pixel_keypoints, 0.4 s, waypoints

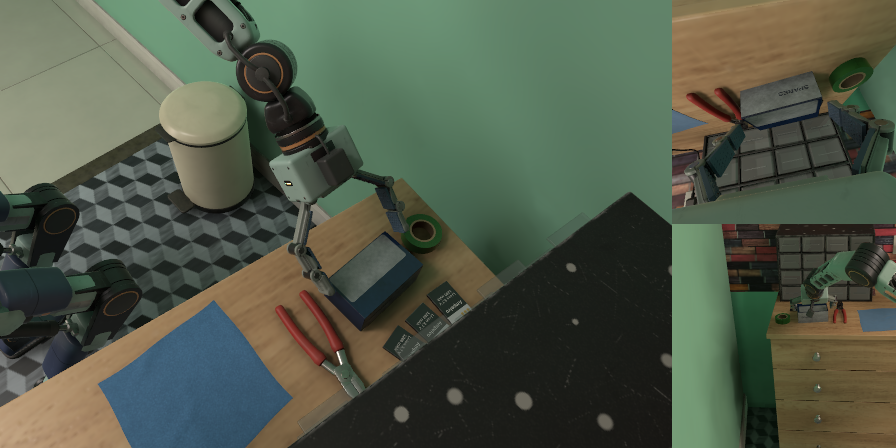R 42 49 683, 44 83 35, 72 -56 41, 134. Camera 661, 7 -53 -84

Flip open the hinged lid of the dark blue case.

R491441500494596505562510495
